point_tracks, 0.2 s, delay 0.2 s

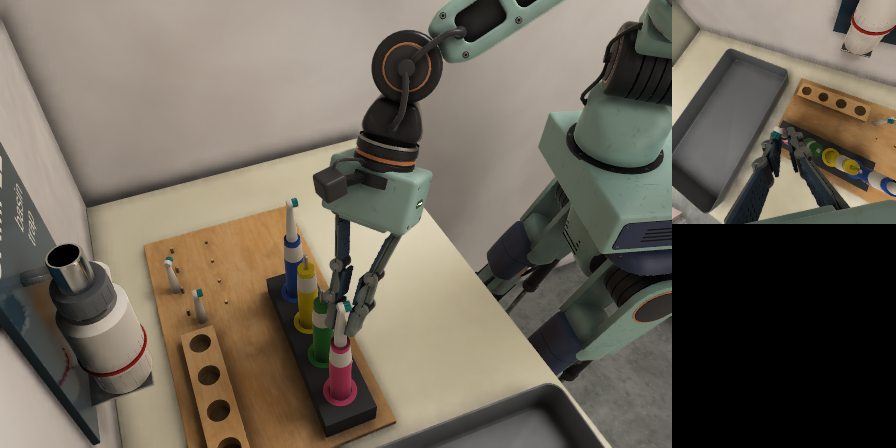R 12 102 624, -21 91 36, -88 -33 34, 12. Base. Camera 721, 0 -70 -71
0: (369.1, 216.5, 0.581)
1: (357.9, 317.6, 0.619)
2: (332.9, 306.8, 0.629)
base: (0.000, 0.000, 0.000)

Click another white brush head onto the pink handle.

0: (369.1, 219.9, 0.584)
1: (353.9, 317.7, 0.625)
2: (338.5, 311.1, 0.631)
